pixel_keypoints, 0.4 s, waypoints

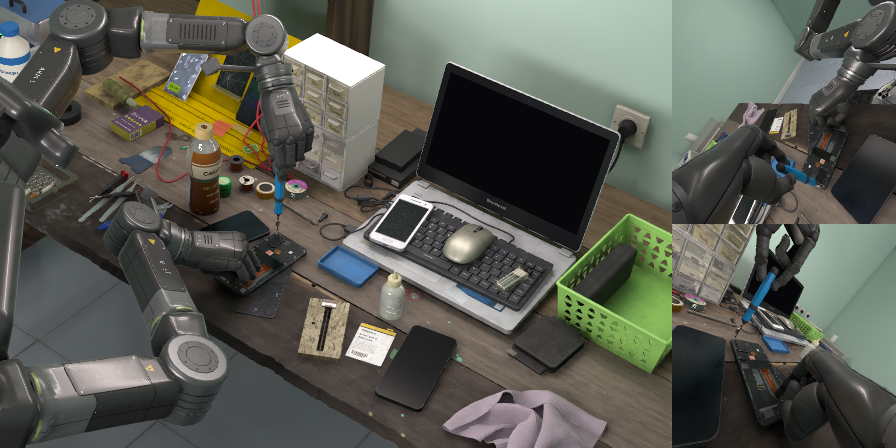R -153 89 1851, 34 64 69, 93 -35 -13, 0, tips 21 44 80, 17 48 125, 6 43 74, -10 40 66, -22 38 60. L -94 -87 1871, 1 82 58, -32 -54 78, 3, tips 16 -34 124, 16 -59 126, 7 -45 62, -10 -43 56, -22 -42 51. Camera 1264, 7 -77 -63

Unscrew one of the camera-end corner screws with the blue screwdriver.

R378510500t500500500i500499500m500500500r500500500l500500501 L441327500442417499444425501t502488496i502514495m500501501r500500500l500500500
